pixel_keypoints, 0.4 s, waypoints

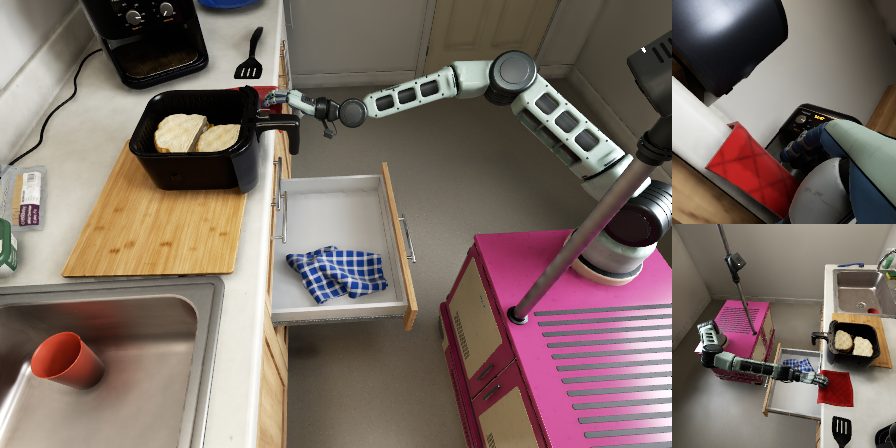R -170 -308 1073, -84 27 47, -53 -56 -63, 66, tips 13 2 104, 18 79 105, 4 81 105, -10 82 102, -22 74 92. Camera 1543, -1 -62 -78

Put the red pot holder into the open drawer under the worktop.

R472306499445346492429317500t500508500i500492500m500492500r500494500l499496500
